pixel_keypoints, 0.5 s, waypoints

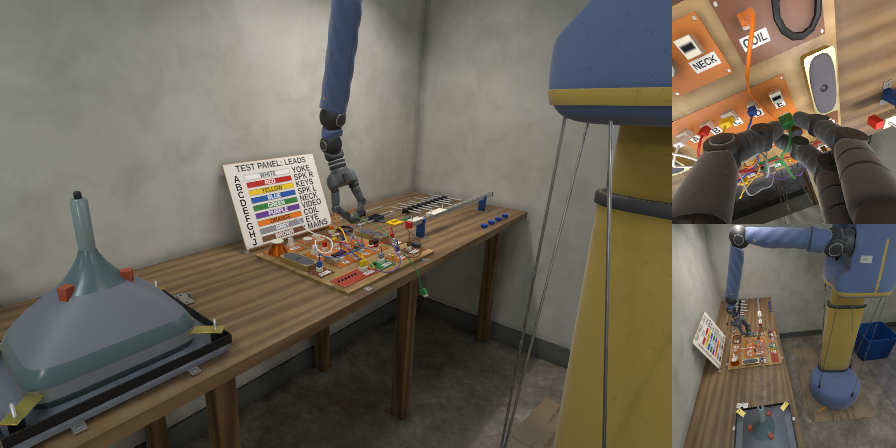R 61 -25 1473, 30 95 8, 90 -31 31, 0, tips 0 -12 175, 15 20 179, -15 -3 173. Base. Camera 1232, 0 -96 -29

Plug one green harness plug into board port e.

R506440500513490501518488501t500523488i500474490m500492495 B500500500
